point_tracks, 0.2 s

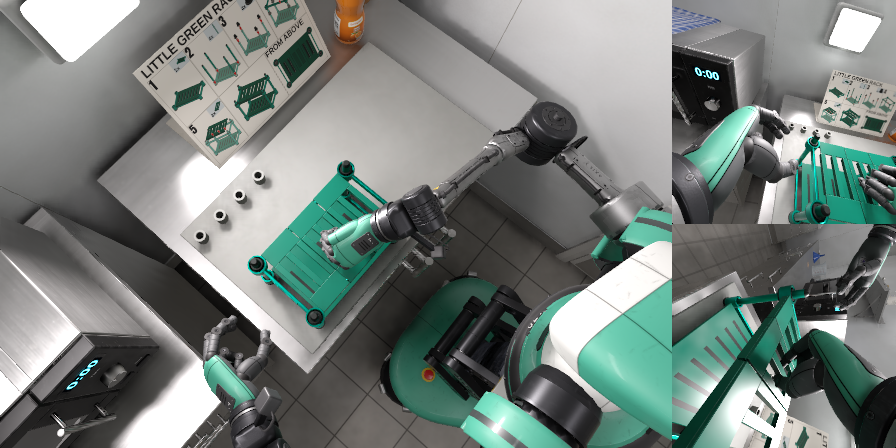R -7 32 893, -48 -17 86, -62 76 -19, 3, tips 15 34 124, 16 59 126, 6 45 63, -10 43 56, -22 42 51. L -146 177 759, 21 -52 83, 96 27 -7, 42, tips 15 -18 124, 24 -75 125, 7 -76 125, -10 -40 66, -21 -39 60. Base. Camera 1069, 0 -26 -97
0: (364.1, 254.0, 0.789)
1: (335.0, 235.2, 0.895)
2: (327.5, 244.3, 0.890)
3: (0.015, 0.034, 0.124)
4: (0.016, 0.059, 0.126)
5: (0.006, 0.045, 0.063)
6: (-0.010, 0.043, 0.056)
7: (-0.022, 0.042, 0.051)
10: (215.4, 390.2, 0.659)
11: (264.3, 336.0, 0.757)
12: (228.7, 325.1, 0.761)
13: (0.015, -0.018, 0.124)
14: (0.024, -0.075, 0.125)
15: (0.007, -0.076, 0.125)
16: (-0.010, -0.040, 0.066)
17: (-0.021, -0.039, 0.060)
base: (0.000, 0.000, 0.000)

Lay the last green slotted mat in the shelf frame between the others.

0: (364.0, 254.4, 0.790)
1: (335.5, 234.4, 0.896)
2: (326.8, 245.1, 0.890)
3: (0.015, 0.032, 0.124)
4: (0.016, 0.061, 0.125)
5: (0.006, 0.045, 0.062)
10: (215.4, 390.2, 0.659)
11: (264.3, 336.0, 0.757)
12: (228.6, 325.1, 0.761)
